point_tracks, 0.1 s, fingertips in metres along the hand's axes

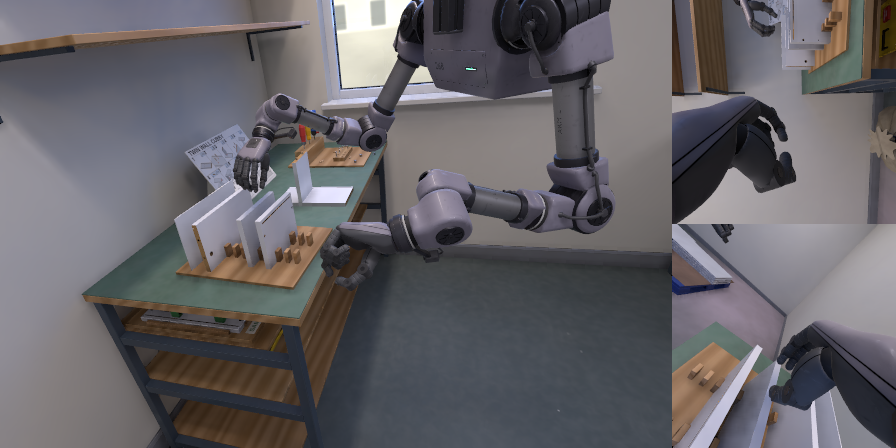R -227 -111 1071, -5 95 30, -32 27 -91, 33, tips 15 23 124, 23 71 125, 5 71 125, -13 71 122, -33 72 109. L -10 99 653, -63 77 -7, 65 48 -59, 6, tips 16 -31 108, 22 -62 110, 5 -43 74, -11 -40 66, -27 -38 59. Base. Camera 1417, -11 -88 -47
0: (256.2, 142.8, 1.035)
1: (261.4, 183.3, 1.095)
2: (252.1, 186.5, 1.047)
3 thumb: (0.015, 0.023, 0.124)
4 index: (0.023, 0.071, 0.125)
5 middle: (0.005, 0.071, 0.125)
6 ring: (-0.013, 0.071, 0.122)
7 little: (-0.033, 0.072, 0.109)
10: (371.7, 226.8, 0.661)
11: (334.0, 283.3, 0.645)
12: (324.4, 274.8, 0.660)
13 thumb: (0.016, -0.031, 0.108)
14 index: (0.022, -0.062, 0.110)
15 middle: (0.005, -0.043, 0.074)
16 ring: (-0.011, -0.040, 0.066)
17 little: (-0.027, -0.038, 0.059)
base: (0.000, 0.000, 0.000)

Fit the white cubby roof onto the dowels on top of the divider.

0: (251.8, 144.4, 1.037)
1: (258.7, 184.3, 1.100)
2: (246.8, 187.8, 1.055)
4 index: (0.023, 0.071, 0.126)
5 middle: (0.005, 0.070, 0.125)
6 ring: (-0.013, 0.072, 0.122)
10: (371.7, 226.8, 0.661)
11: (334.0, 283.4, 0.645)
12: (324.4, 274.8, 0.661)
